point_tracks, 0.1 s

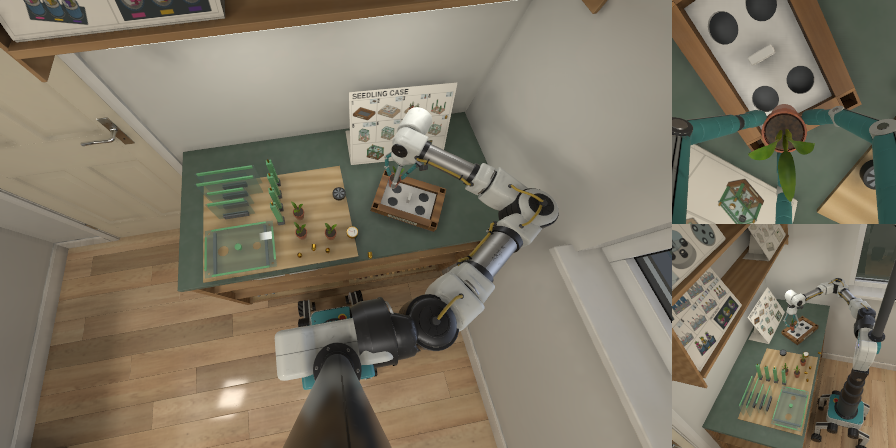R 228 -174 1034, 1 36 93, -98 18 -6, 42, tips 0 -27 199, 24 14 199, -23 13 199. Base. Camera 1032, 0 -36 -93
0: (401.0, 159.7, 0.922)
1: (401.9, 176.5, 1.035)
2: (386.4, 179.1, 1.032)
3: (0.000, -0.027, 0.199)
4: (0.024, 0.014, 0.199)
5: (-0.023, 0.013, 0.199)
base: (0.000, 0.000, 0.000)

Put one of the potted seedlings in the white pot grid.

0: (407.3, 159.0, 0.936)
1: (405.9, 176.1, 1.049)
2: (394.3, 178.0, 1.047)
3: (0.000, -0.022, 0.198)
4: (0.017, 0.009, 0.198)
5: (-0.017, 0.010, 0.197)
